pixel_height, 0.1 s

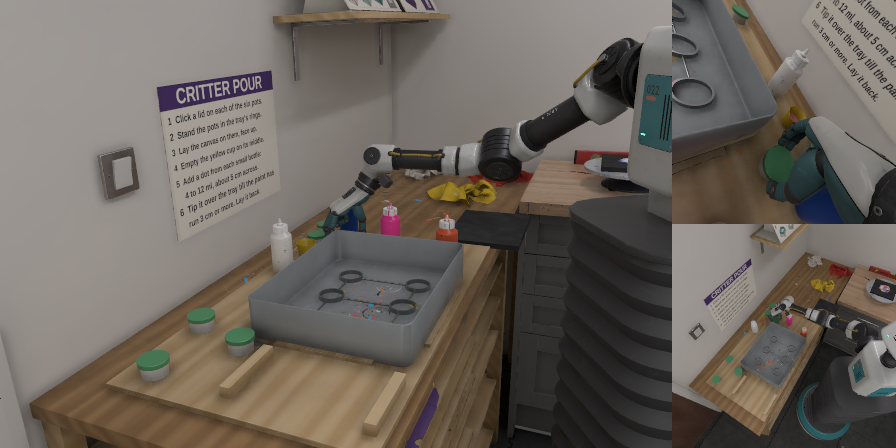R 5 517 1426, 0 100 0, -98 0 -20, 55, tips 14 9 124, 24 79 125, 6 79 125, -10 43 57, -22 41 52. Base. Camera 568, -1 32 95, 100 4 0

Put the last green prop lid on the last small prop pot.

R346238051500500500505t500498500i500504500m500504500r500500501l500500501 B500500500
